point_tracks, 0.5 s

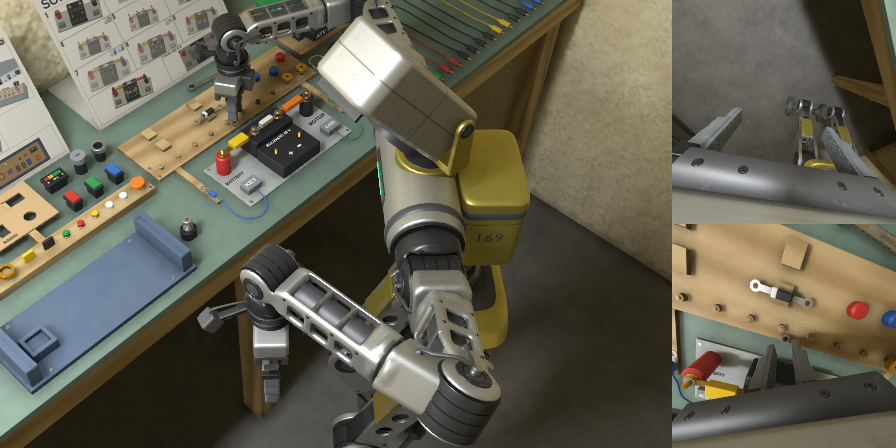R -218 -243 1980, -3 65 76, 20 -74 64, 21. L -94 198 1350, -4 64 76, -5 -77 64, 110. Base. Camera 2279, 4 -64 -76
0: (231.1, 66.7, 1.889)
1: (231.3, 116.4, 1.967)
2: (236.5, 103.8, 1.993)
10: (269.8, 311.4, 1.259)
11: (271.0, 321.1, 1.392)
12: (271.5, 397.2, 1.309)
base: (0.000, 0.000, 0.000)

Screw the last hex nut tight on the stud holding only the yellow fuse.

0: (230.9, 71.3, 1.901)
1: (231.4, 120.6, 1.979)
2: (235.2, 107.8, 2.006)
10: (270.0, 311.5, 1.259)
11: (271.2, 321.1, 1.392)
12: (271.6, 397.2, 1.309)
